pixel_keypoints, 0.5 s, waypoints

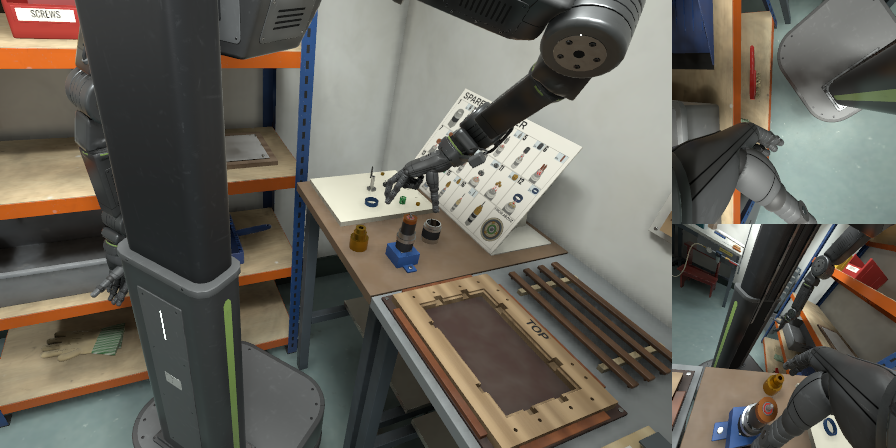R 157 -43 870, -14 89 43, -97 -21 12, 81, tips 13 -10 103, 20 88 105, 5 89 106, -8 34 56, -18 33 50. L -547 176 1008, -41 86 -31, -4 -36 -93, 81, tips 13 10 103, 18 -89 104, 3 -90 105, -11 -90 102, -24 -88 86. Base. Camera 1375, 9 -83 -55

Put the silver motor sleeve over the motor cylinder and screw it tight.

R597371519606459520566449519t500509501i500488501m500489500r500500500l500500500 L300543500t500500500i500500500m500500500l500500500 B500500500
